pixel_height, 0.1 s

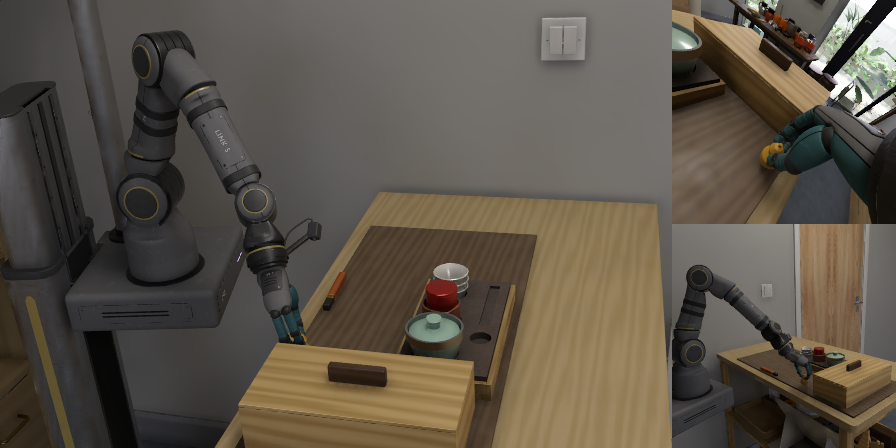R -118 709 1115, 27 96 -2, -9 0 -100, 14, tips 13 23 105, 18 51 105, 3 48 106. Base. Camera 767, -4 42 91, 100 8 0

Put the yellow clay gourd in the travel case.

R318312102500492500486t500505499i500497499m500497499 B500500500
